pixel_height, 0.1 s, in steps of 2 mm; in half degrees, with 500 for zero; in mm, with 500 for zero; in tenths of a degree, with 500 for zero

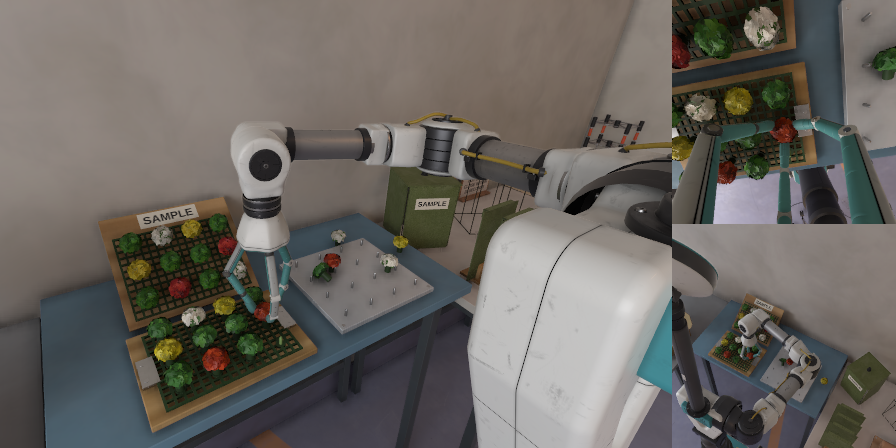R -102 473 541, 0 100 0, 100 0 -9, 30, tips 0 -22 197, 20 10 198, -17 11 199. Base. Camera 1345, 3 47 88, 100 -6 0

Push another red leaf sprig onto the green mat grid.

R266309436500500500486t500523493i469483488m530482487 B500500500
